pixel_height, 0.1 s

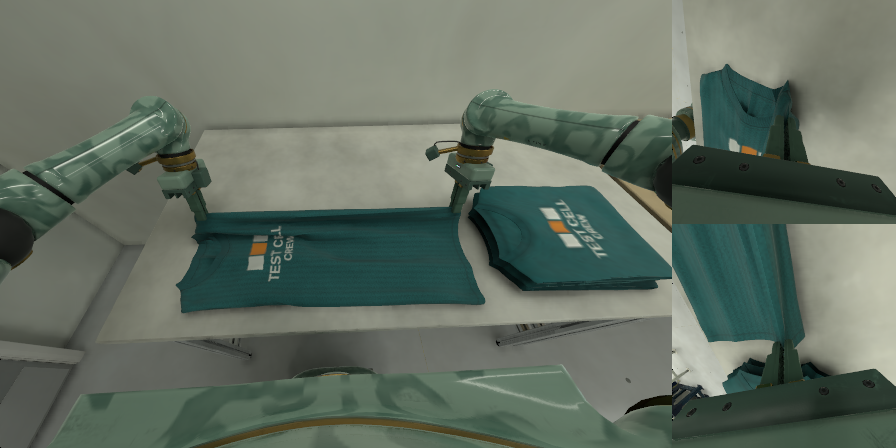R 301 434 362, 2 94 -34, -5 34 94, 4. L -330 435 339, 2 94 -33, -5 33 94, 4. Base. Head -3 54. Camera 504, 0 81 58, 100 0 0

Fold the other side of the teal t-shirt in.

R451205056497500499499 L205212056498500501499 B500500500
